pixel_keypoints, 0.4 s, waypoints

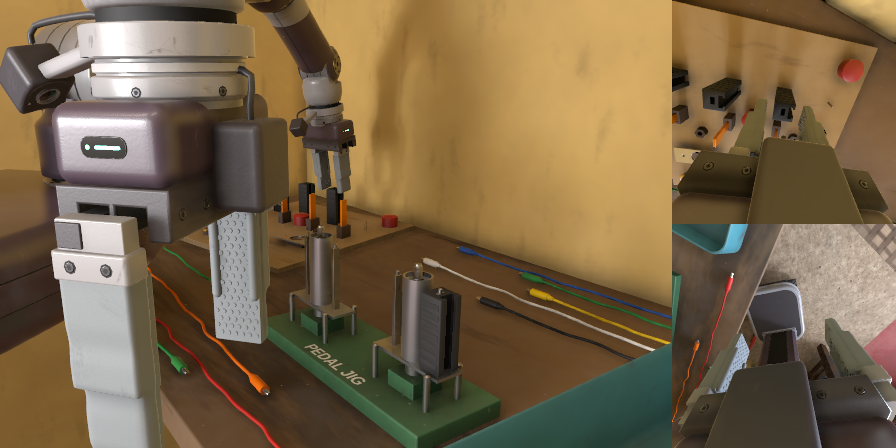R -68 65 282, 1 97 25, -29 24 -93, 94. L -4 -77 1145, 12 93 35, 72 17 -67, 41. Base. Camera 304, -1 -97 -25

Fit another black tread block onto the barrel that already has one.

R339320499408634499283804499 L490362504508456504486450504 B500500500
